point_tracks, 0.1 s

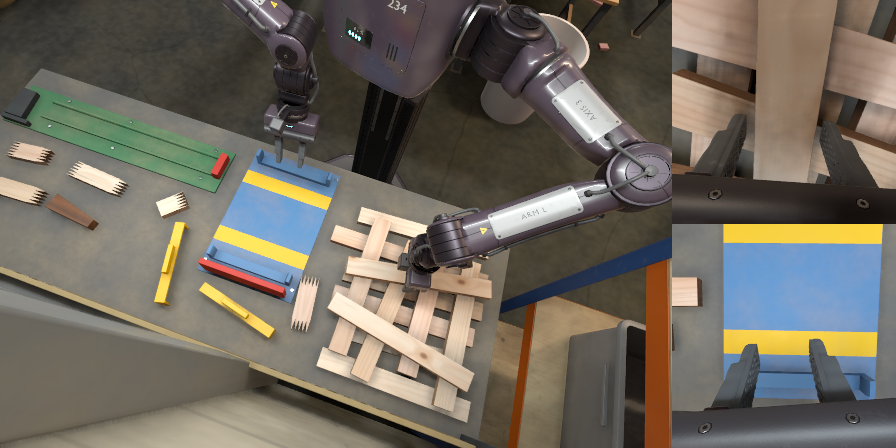R -109 -151 868, -14 66 74, -97 -24 3, 40. L 180 127 914, -7 38 92, -16 91 -38, 60. Base. Camera 933, 6 -38 -92
0: (291.4, 113.5, 0.779)
1: (301.2, 161.4, 0.867)
2: (276.3, 155.4, 0.869)
10: (421.4, 260.8, 0.804)
11: (406.3, 290.4, 0.899)
12: (409.2, 259.3, 0.930)
base: (0.000, 0.000, 0.000)

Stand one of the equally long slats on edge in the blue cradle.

0: (291.7, 113.4, 0.780)
1: (301.1, 161.2, 0.868)
2: (276.9, 155.4, 0.869)
10: (421.4, 260.9, 0.803)
11: (407.0, 283.1, 0.906)
12: (408.5, 266.3, 0.923)
